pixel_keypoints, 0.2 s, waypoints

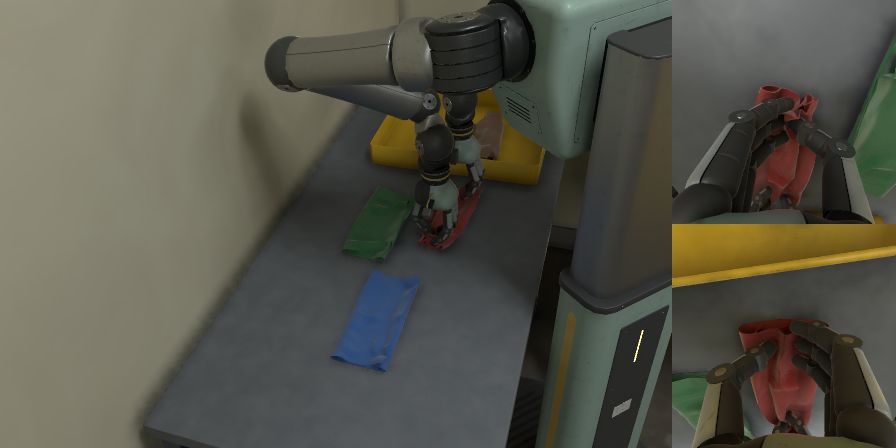R 293 -86 1678, 10 80 60, 92 16 -37, 22, tips 0 -18 143, 23 16 146, 0 21 146, -23 16 145. L 222 20 1551, 11 79 60, -92 -15 37, 2, tips 0 14 145, 23 2 146, 0 -5 147, -23 1 146. Base. Camera 998, -7 -79 -61

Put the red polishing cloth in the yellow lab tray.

R622380500612443501632448499t500498501i500500500m500500500r500500500 L598448501596514500602515501t500484493i500505497m500510496r500506497 B500500500
